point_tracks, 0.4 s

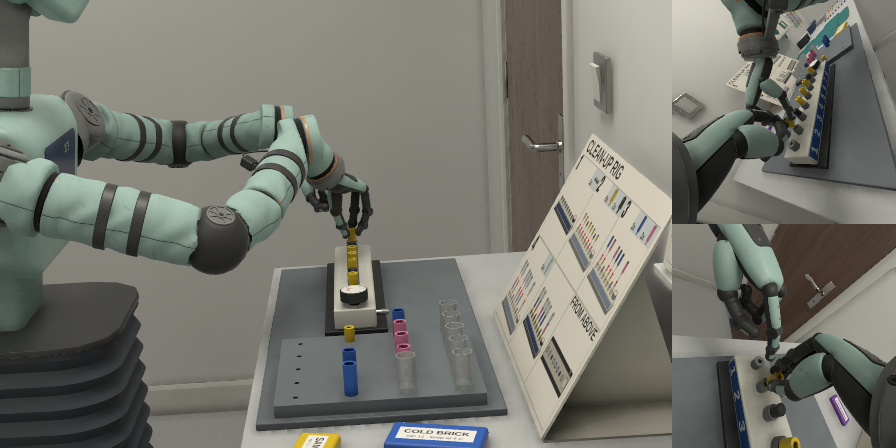R 26 9 1837, 8 93 35, 76 -29 58, 6, tips 13 28 105, 21 45 106, 6 47 105. L -17 -8 1904, 23 97 5, -60 10 79, 0, tips 28 -65 80, 24 -93 102, 5 -34 53. Base. Camera 576, -7 -96 -26
0: (344.6, 158.6, 1.795)
1: (344.6, 230.6, 1.830)
2: (356.5, 226.0, 1.845)
3: (0.013, 0.028, 0.105)
4: (0.021, 0.045, 0.106)
5: (0.006, 0.047, 0.105)
10: (308.7, 149.2, 1.898)
11: (321.8, 218.6, 1.912)
12: (328.8, 217.4, 1.896)
13: (0.028, -0.065, 0.080)
14: (0.024, -0.093, 0.102)
15: (0.005, -0.034, 0.053)
base: (0.000, 0.000, 0.000)

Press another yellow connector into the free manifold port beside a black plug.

0: (344.5, 162.7, 1.796)
1: (345.9, 234.0, 1.832)
2: (355.1, 230.5, 1.844)
3: (0.014, 0.040, 0.101)
4: (0.019, 0.038, 0.104)
5: (0.005, 0.043, 0.103)
10: (308.7, 149.3, 1.899)
11: (321.8, 218.6, 1.913)
12: (328.8, 217.4, 1.897)
13: (0.028, -0.066, 0.079)
14: (0.024, -0.092, 0.101)
